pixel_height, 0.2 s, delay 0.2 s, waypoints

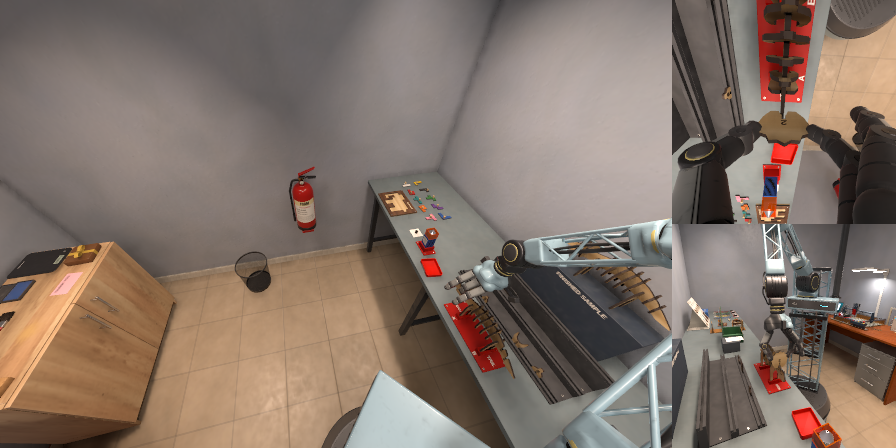R 545 810 440, -5 99 13, -98 -2 -21, 58, tips 0 -42 175, 30 95 176, 0 39 178, -30 94 176. Base. Camera 979, 0 71 70, 100 0 0

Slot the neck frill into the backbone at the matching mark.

R473288165499501500486t500529491i500501500m500457484r500500500 B501500500
